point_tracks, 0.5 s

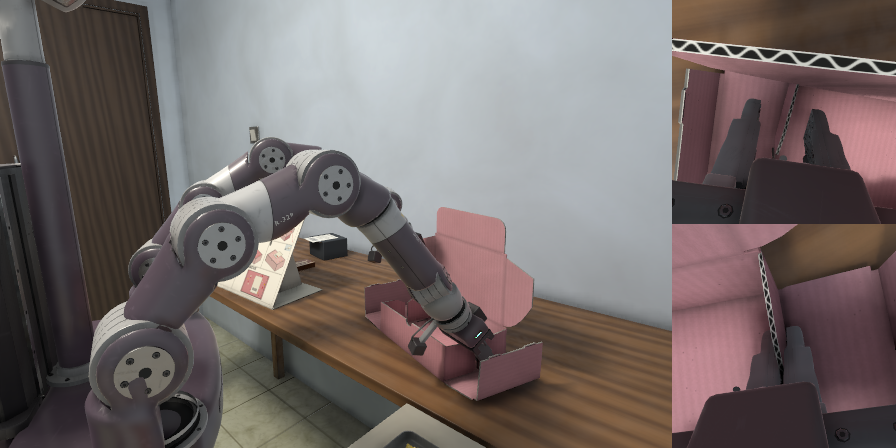R 289 260 770, 58 71 40, 40 17 -90, 6. L 205 139 976, 42 84 34, 40 17 -90, 37. Base. Camera 446, -3 -98 -20
0: (455.2, 318.5, 0.722)
1: (478.6, 353.2, 0.781)
2: (488.6, 359.6, 0.758)
10: (400.7, 239.0, 0.935)
11: (425.0, 282.8, 0.950)
12: (411.6, 275.9, 1.001)
base: (0.000, 0.000, 0.000)

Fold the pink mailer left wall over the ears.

0: (457.3, 322.4, 0.723)
1: (482.0, 357.4, 0.779)
2: (489.6, 362.3, 0.761)
10: (376.6, 227.5, 0.979)
11: (410.3, 270.3, 0.953)
12: (387.0, 265.6, 1.055)
